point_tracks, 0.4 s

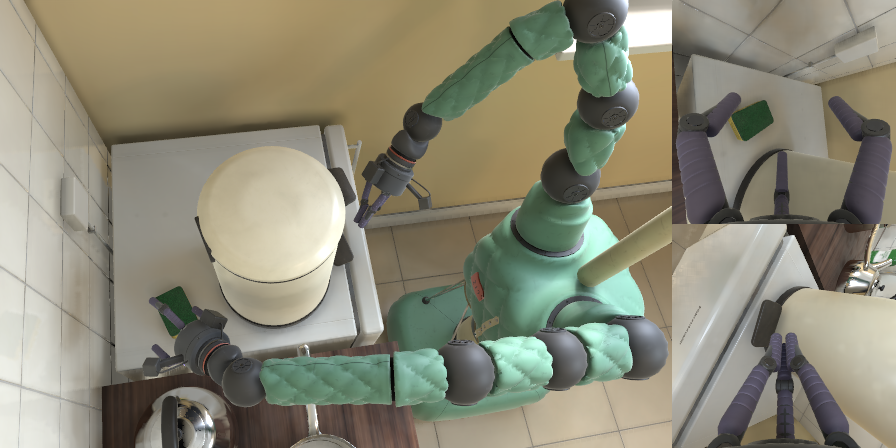R 56 -7 1210, -47 79 39, 10 49 -87, 6. L -317 178 1063, -71 -31 63, -29 -69 -66, 102. Camera 1236, 8 -39 -92
0: (389.7, 173.1, 1.163)
1: (360.3, 216.6, 1.222)
2: (362.1, 222.5, 1.199)
10: (202.0, 346.4, 0.987)
11: (149.8, 298.0, 1.022)
12: (181.3, 335.8, 1.103)

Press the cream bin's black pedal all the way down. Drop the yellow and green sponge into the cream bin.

0: (389.0, 175.2, 1.171)
1: (359.8, 218.1, 1.230)
2: (361.6, 224.4, 1.206)
10: (202.6, 347.4, 0.995)
11: (150.8, 299.4, 1.030)
12: (182.0, 336.8, 1.111)
